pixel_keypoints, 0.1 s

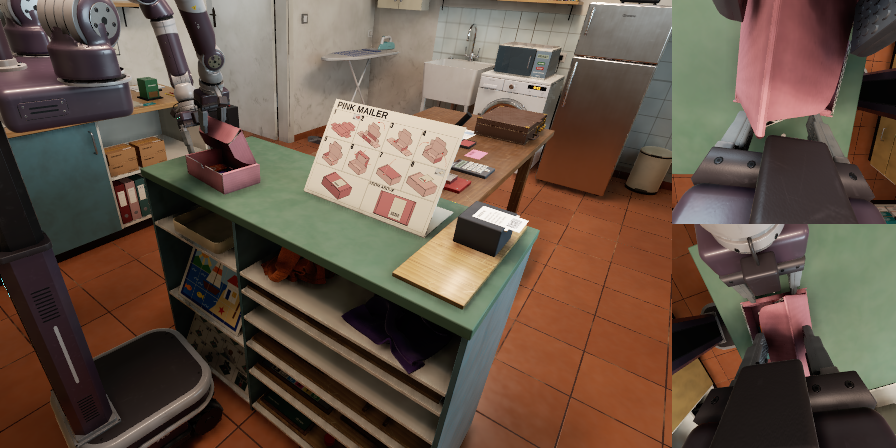R -392 -313 1280, -18 70 69, 72 -38 58, 51. L -455 -260 1368, 22 94 26, -70 33 -63, 70. Base. Camera 551, 4 -87 -50

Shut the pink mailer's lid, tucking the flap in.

R371312501362368502384357504 L355336502354393503378384503 B500500500
